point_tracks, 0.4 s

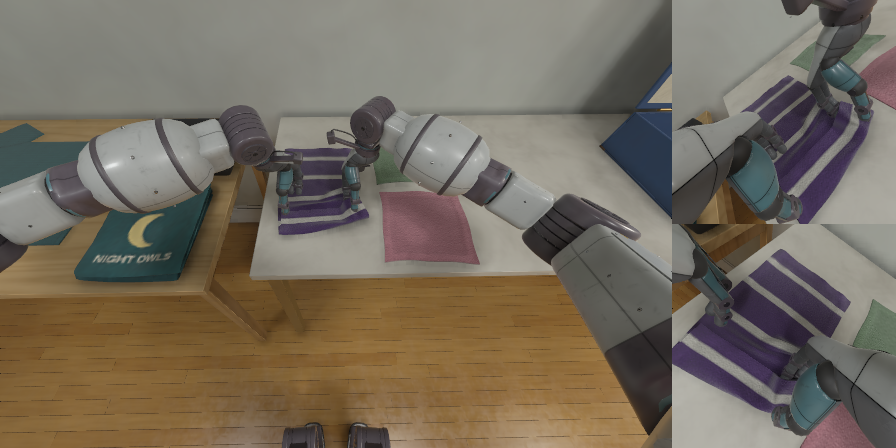R 49 -64 744, 1 95 32, -14 -32 94, 38, tips 21 30 153, 30 86 155, 6 90 155. L -128 -74 702, 1 75 66, -18 65 -74, 75, tips 22 -10 153, 30 -105 155, 6 -106 155. Base. Head 0 54. Camera 623, 0 -58 -81
0: (351.9, 160.8, 0.706)
1: (353.4, 204.1, 0.717)
2: (349.4, 199.6, 0.771)
3: (0.021, 0.030, 0.153)
4: (0.030, 0.086, 0.155)
5: (0.006, 0.090, 0.155)
10: (283.8, 157.8, 0.623)
11: (284.3, 207.1, 0.667)
12: (294.7, 187.9, 0.737)
13: (0.022, -0.010, 0.153)
14: (0.030, -0.105, 0.155)
15: (0.006, -0.106, 0.155)
base: (0.000, 0.000, 0.000)
head: (0.001, 0.950)

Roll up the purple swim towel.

0: (348.6, 160.0, 0.671)
1: (350.2, 205.2, 0.702)
2: (345.5, 196.3, 0.758)
3: (0.021, 0.025, 0.153)
4: (0.030, 0.091, 0.155)
5: (0.006, 0.091, 0.155)
10: (284.1, 159.4, 0.617)
11: (284.0, 209.6, 0.661)
12: (295.6, 188.0, 0.735)
13: (0.021, -0.006, 0.153)
14: (0.030, -0.110, 0.155)
15: (0.005, -0.110, 0.155)
head: (0.001, 0.952)
